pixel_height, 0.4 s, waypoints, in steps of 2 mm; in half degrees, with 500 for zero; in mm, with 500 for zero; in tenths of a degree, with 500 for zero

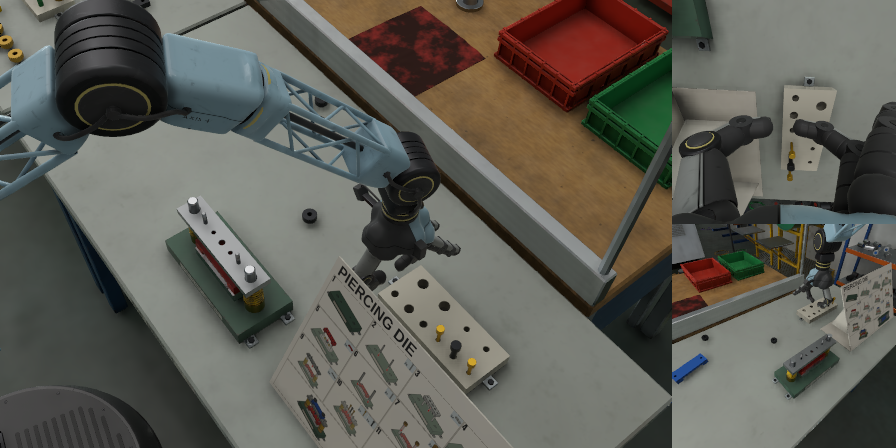R 100 1145 741, -2 100 -1, 80 2 59, 24, tips 0 -26 158, 30 123 158, 0 22 160, -30 121 161. Base. Camera 2118, 0 80 59, 100 0 0

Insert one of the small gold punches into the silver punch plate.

R441320470498501501499t500501500i500502498m500501500r500504496
